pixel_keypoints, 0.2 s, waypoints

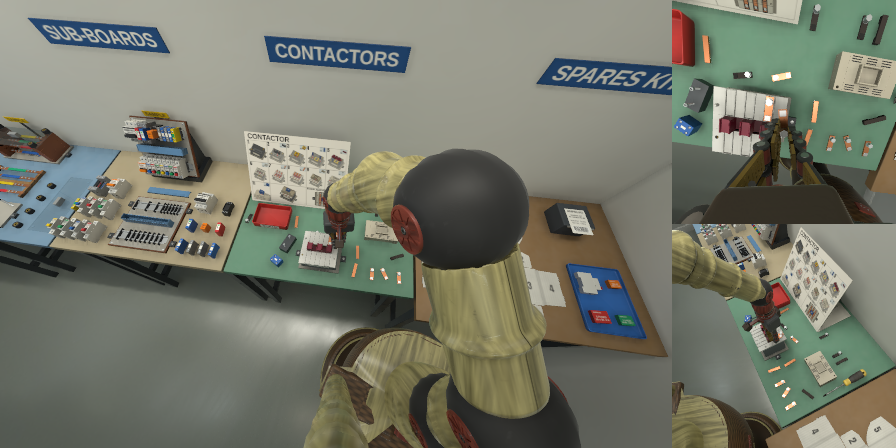R 9 62 868, 0 47 88, 100 -6 3, 11. Camera 929, 0 -47 -88

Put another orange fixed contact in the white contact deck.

R492519467490541471496542469
